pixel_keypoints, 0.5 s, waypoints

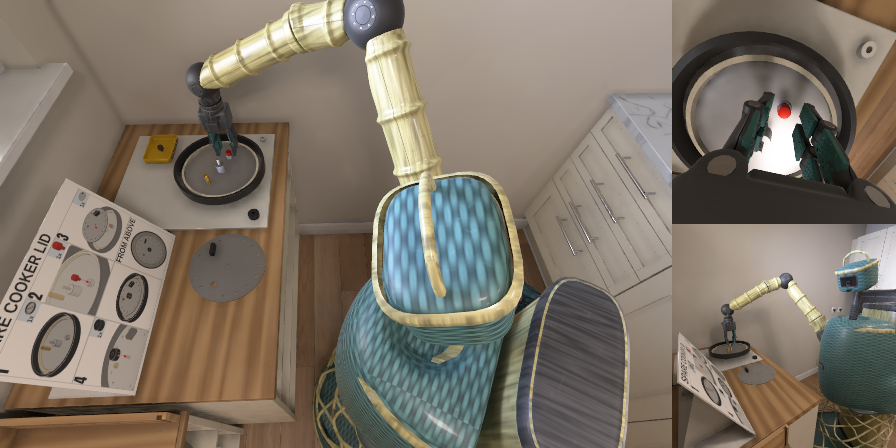R -347 -245 1088, -1 55 83, 100 -2 2, 36. Base. Camera 1672, 1 -55 -84

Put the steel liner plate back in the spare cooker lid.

R367359407369406416392406416 B500500500
